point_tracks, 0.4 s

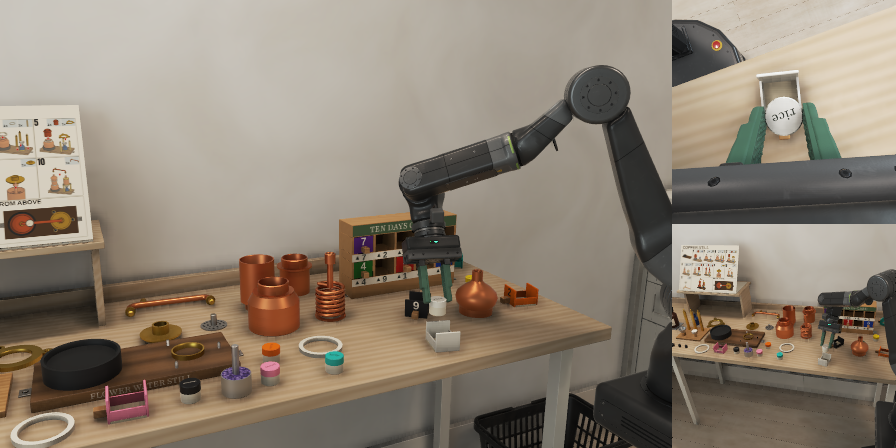R 202 145 1181, 8 96 -28, -99 4 -15, 32. Base. Camera 506, 0 -97 -23
0: (429.0, 237.7, 1.215)
1: (448.9, 294.8, 1.185)
2: (423.6, 296.3, 1.177)
base: (0.000, 0.000, 0.000)

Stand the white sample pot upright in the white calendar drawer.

0: (430.8, 242.8, 1.211)
1: (450.4, 300.2, 1.181)
2: (427.5, 301.8, 1.173)
